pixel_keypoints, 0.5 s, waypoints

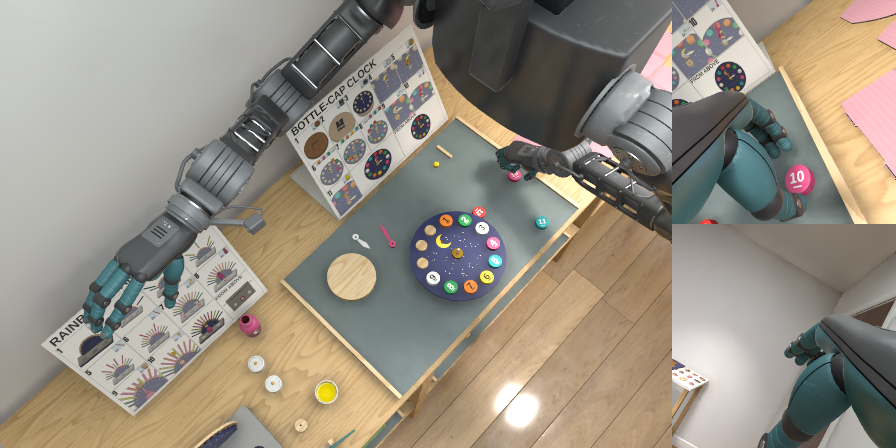R -267 122 837, -35 86 38, -49 18 -85, 96, tips 15 -12 123, 21 106 124, 4 106 125, -13 107 122. L 457 -138 1553, 8 41 91, 73 60 -34, 46, tips 15 -16 124, 23 -77 125, 7 -78 125, -10 -40 66. Base. Camera 1439, -8 -41 -91

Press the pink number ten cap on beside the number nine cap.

R324521500t500500500i500500500r500500500 L687386511686432511668413509t500495500i500505500m500504500r500500500
